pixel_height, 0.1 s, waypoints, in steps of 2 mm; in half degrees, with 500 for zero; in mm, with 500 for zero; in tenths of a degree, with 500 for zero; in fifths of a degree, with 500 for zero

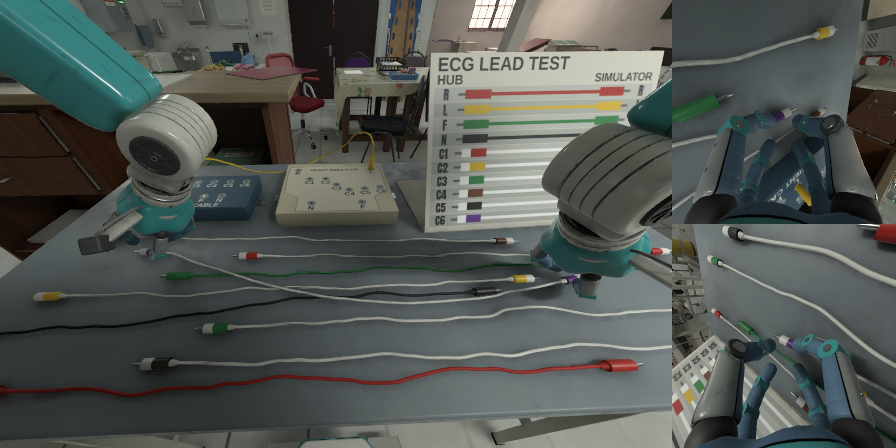R 351 261 201, 58 79 19, -76 44 48, 29, tips 0 -21 124, 21 0 123, 0 22 123, -21 0 123. L -300 258 259, -60 79 11, -68 -44 -58, 30, tips 0 21 123, 21 0 123, 0 -22 123, -21 0 123. Base. Head -2 41. Camera 1148, 0 66 75, 100 0 0

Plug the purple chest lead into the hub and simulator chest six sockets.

R577271435501501501499t500500500i500500500m500500500r500500500 L145244436500500500501t500500501i501500501m500500500r500500500 B500500501 E505497
